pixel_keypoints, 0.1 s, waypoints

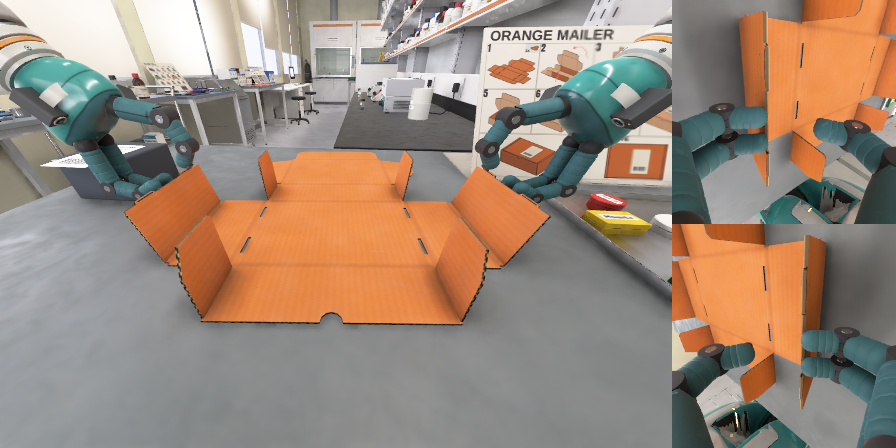R 205 -52 287, -63 63 45, 78 52 36, 35, tips 0 -32 129, 12 20 125, -12 20 125. L -206 -55 292, 63 64 45, 78 -51 -37, 35, tips 0 32 130, 12 -20 125, -12 -20 125. Base. Head 0 34. Camera 193, 0 -83 -56

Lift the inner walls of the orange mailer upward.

R750309490627407477654455494t500499500i500511506m500511507 L254310491371407477346453494t500500500i500490506m500489508 B500500500 E501500
